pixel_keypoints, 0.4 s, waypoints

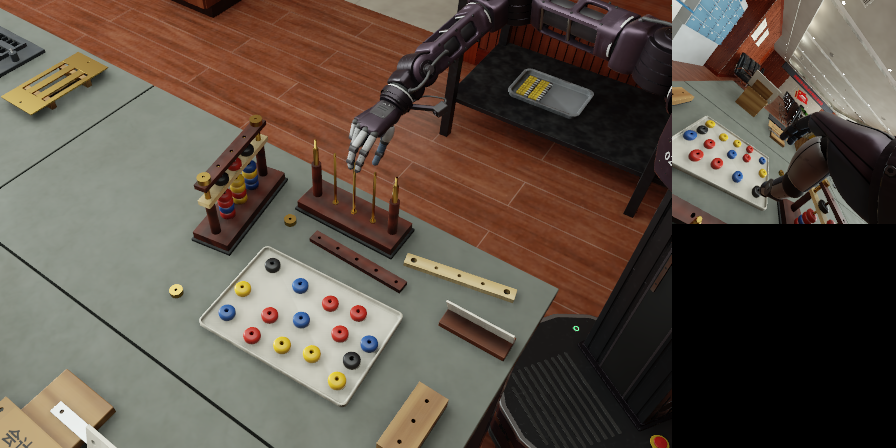R 57 -116 1182, -30 85 43, -57 21 -80, 60, tips 13 4 105, 19 76 106, 5 78 105, -8 34 55, -18 33 50. Base. Camera 1061, -1 -66 -75

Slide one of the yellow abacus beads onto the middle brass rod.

R550319500537404493521410508t500510500i501489500m500487500r500500500l500500499 B500500500
